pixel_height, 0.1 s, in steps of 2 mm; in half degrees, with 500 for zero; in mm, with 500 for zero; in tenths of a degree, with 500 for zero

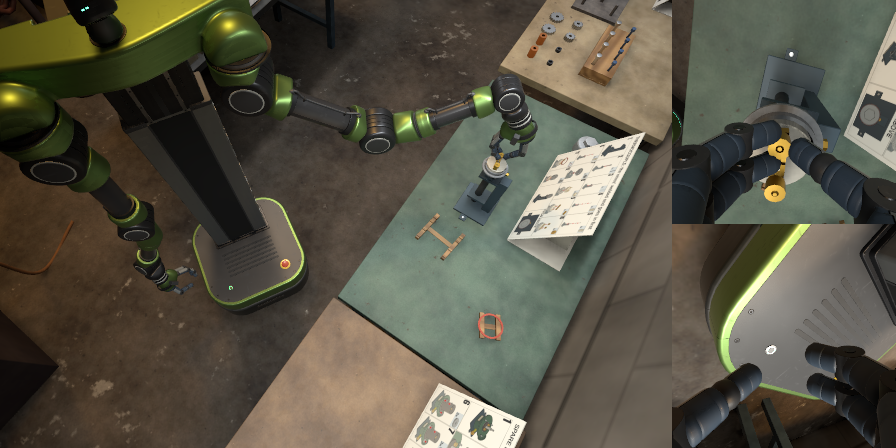R -644 1638 464, 47 84 26, 22 -40 89, 29, tips 0 -24 145, 12 23 147, -12 23 146. L 477 1019 668, 0 100 0, 90 0 -44, 4, tips 0 12 145, 12 -10 147, -12 -9 146. Base. Camera 2042, -2 92 40, 100 2 0

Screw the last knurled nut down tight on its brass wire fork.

R190279202500500500499i500500500m500500500 L503153512499556498496t500492497i500507497m500505498 B500500500
